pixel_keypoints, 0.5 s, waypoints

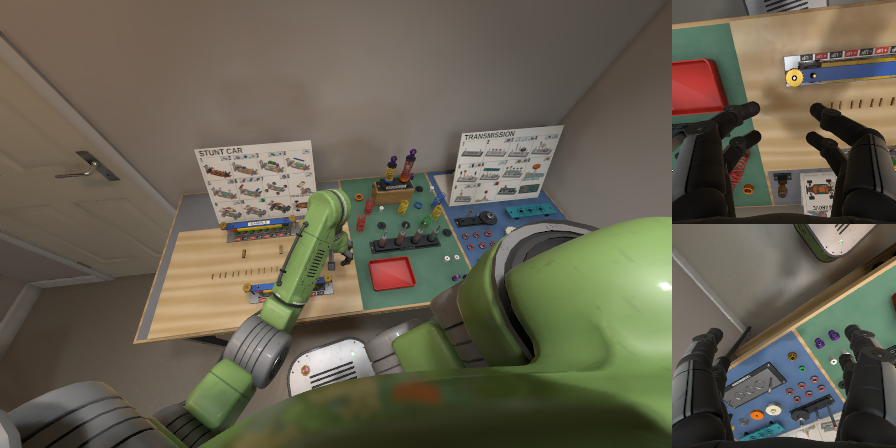R 517 193 607, 0 55 84, -90 -37 24, 126, tips 18 -74 147, 18 74 147, -18 74 147, -18 -74 147. L -13 103 690, 1 54 84, -100 1 0, 53, tips 18 35 147, 18 -34 147, -18 -34 147, -18 35 146. Base. Camera 792, 0 -55 -84

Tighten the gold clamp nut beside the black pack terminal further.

R726583499 L494510450475541458515540458t500522500i500476500m500477500r500523500 B500500500
